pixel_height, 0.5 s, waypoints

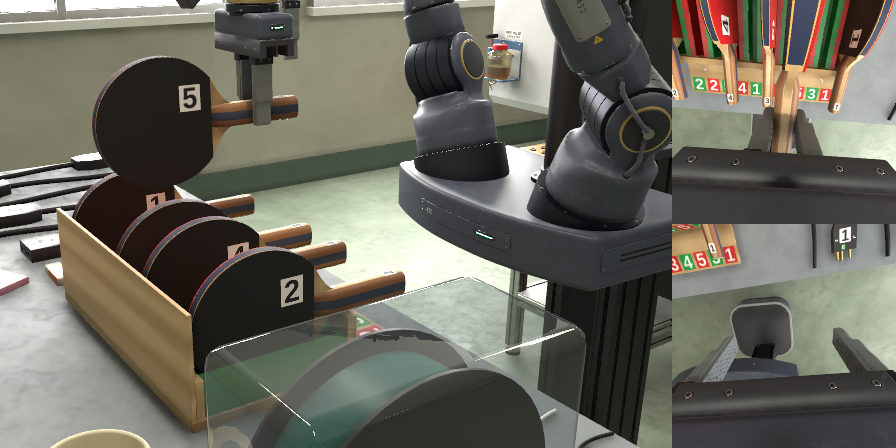R -97 171 1316, 0 100 0, -52 0 86, 110. L -97 214 1030, 0 100 -1, -57 1 82, 23. Camera 460, 0 33 95, 100 -1 0

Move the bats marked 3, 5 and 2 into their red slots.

R271045290 L240182147500500501477
